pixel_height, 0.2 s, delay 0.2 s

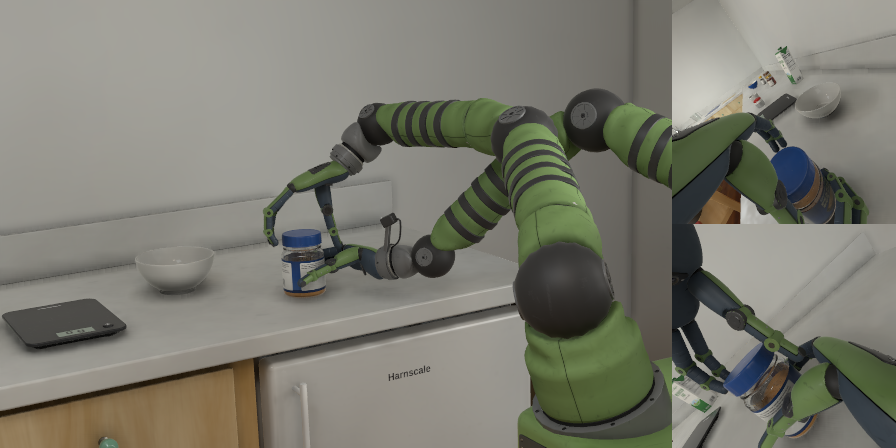R -88 528 1995, -95 25 -17, -17 -1 98, 81, tips 16 -8 145, 23 88 144, 6 89 144. L -79 463 2000, -17 98 -5, 94 17 28, 109, tips 15 23 142, 23 -101 144, 6 -100 144. Camera 566, -1 21 98, 100 5 0

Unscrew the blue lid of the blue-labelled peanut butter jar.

R301274037500500500482t501529505i498475496m499486497 L303239103500575500496t500497501i500500499m500500500
